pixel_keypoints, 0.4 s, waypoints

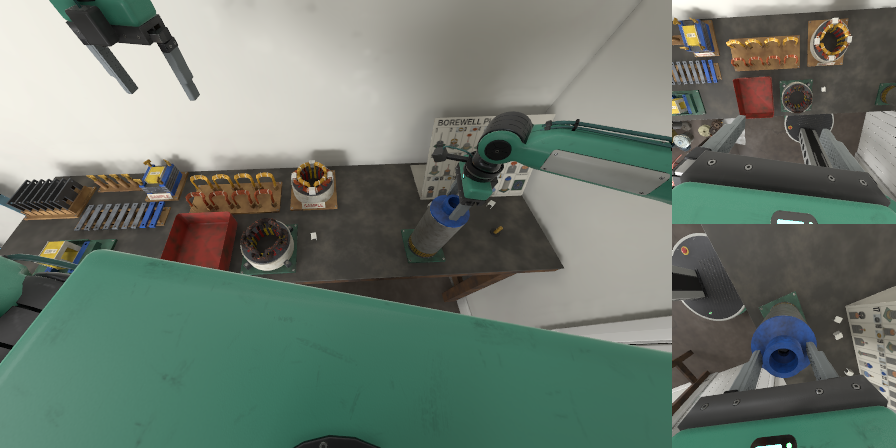R 310 -51 591, 0 51 86, 17 -85 50, 64. L -307 -237 389, 0 50 86, 98 15 -9, 110. Base. Camera 742, 0 -50 -86

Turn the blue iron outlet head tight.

R640421498625488500607452498 L260152498358301499290290499 B500500500
